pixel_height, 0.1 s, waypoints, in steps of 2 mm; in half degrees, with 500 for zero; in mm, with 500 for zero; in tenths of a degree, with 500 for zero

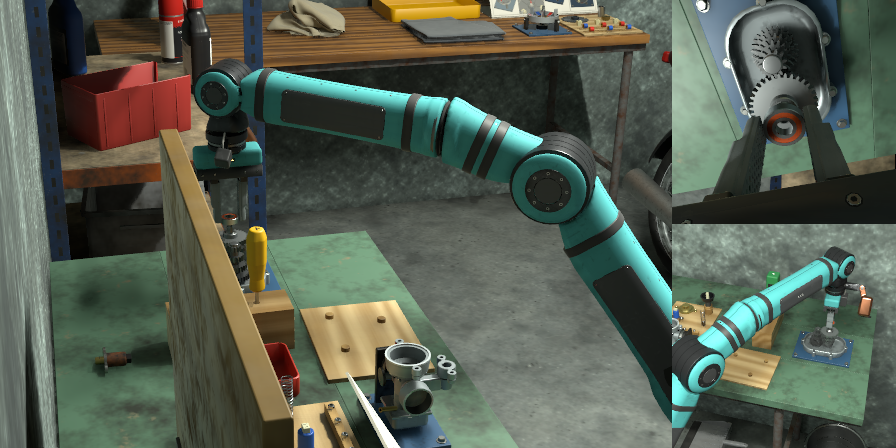R -180 741 1774, 0 100 0, -97 0 -25, 31. Base. Camera 1730, 0 39 92, 100 0 0

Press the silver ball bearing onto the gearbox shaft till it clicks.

R228214493500500500470 B500500500
